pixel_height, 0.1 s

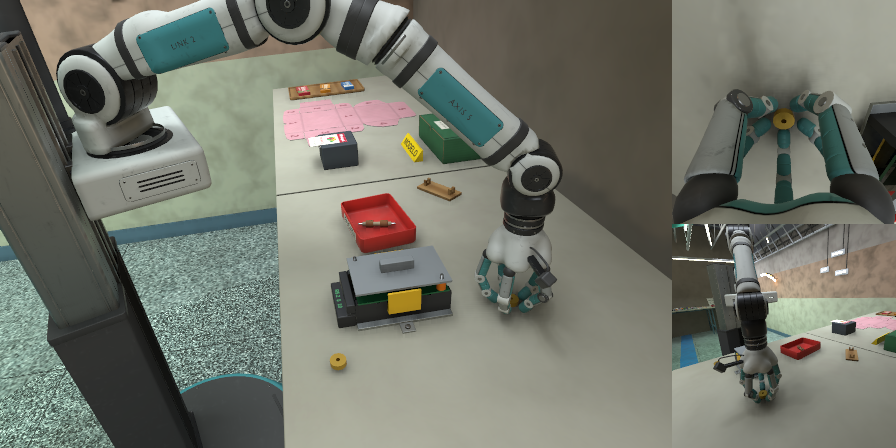R 264 538 582, 0 100 0, -61 0 80, 35, tips 0 -25 147, 24 -8 147, 15 21 146, -15 20 146, -24 -8 147. Base. Camera 555, -5 52 85, 100 9 0

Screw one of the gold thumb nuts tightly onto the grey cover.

R510296017500500500493t500505500i495502500m497496500r503496500l505502500 B500500500
